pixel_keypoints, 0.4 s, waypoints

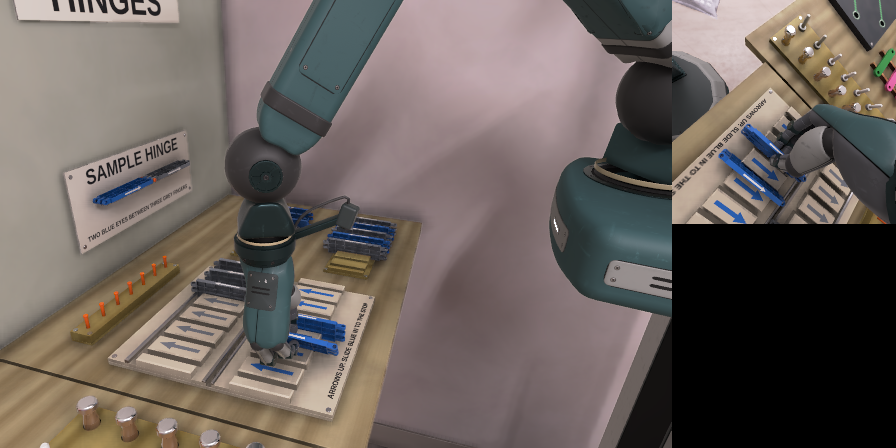R -61 143 573, 11 49 86, -22 86 -46, 4, tips 15 37 124, 24 57 125, 6 56 125. Base. Camera 414, 4 -91 -41

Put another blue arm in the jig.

R429616504455647505449679502t500498500i500503500m500502500 B500500500
